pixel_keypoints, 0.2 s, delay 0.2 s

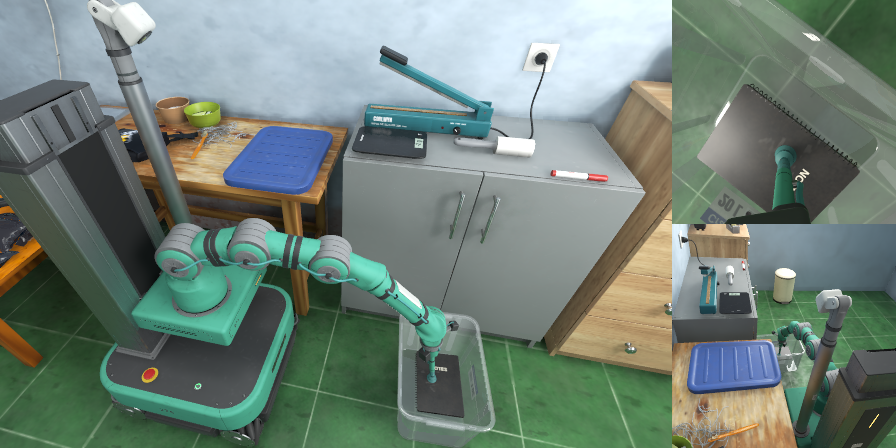R 336 539 1208, 18 79 58, -59 -39 71, 0. Camera 1321, 0 -76 -65

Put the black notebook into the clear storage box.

R589717547593747544588741544
